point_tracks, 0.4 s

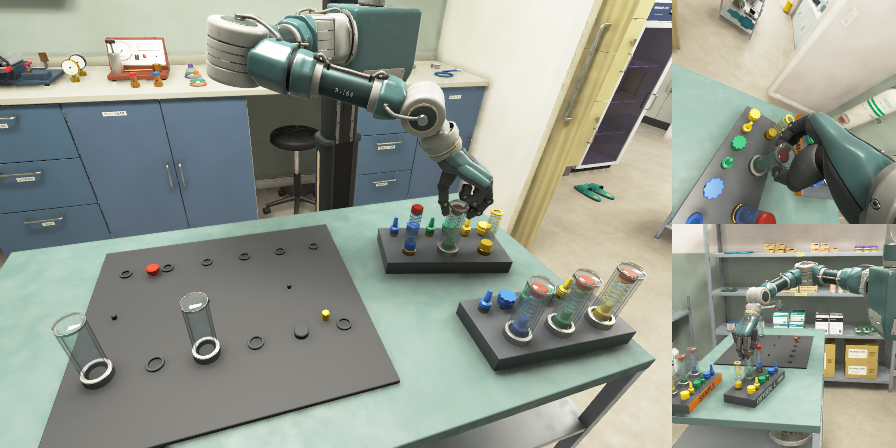R 238 -28 694, -3 82 57, 100 5 -1, 28, tips 13 25 124, 25 66 125, 7 69 125, -10 42 56, -22 42 51. Base. Camera 501, 4 -82 -57
0: (472.6, 150.9, 0.626)
1: (444.8, 207.9, 0.695)
2: (469.2, 209.1, 0.694)
3: (0.013, 0.025, 0.124)
4: (0.025, 0.066, 0.125)
5: (0.007, 0.069, 0.125)
6: (-0.010, 0.042, 0.056)
7: (-0.022, 0.042, 0.051)
base: (0.000, 0.000, 0.000)

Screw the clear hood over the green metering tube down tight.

0: (472.7, 149.5, 0.626)
1: (444.1, 206.6, 0.694)
2: (469.8, 207.9, 0.693)
3: (0.013, 0.023, 0.124)
4: (0.025, 0.068, 0.126)
5: (0.006, 0.070, 0.126)
6: (-0.011, 0.042, 0.056)
7: (-0.021, 0.041, 0.052)
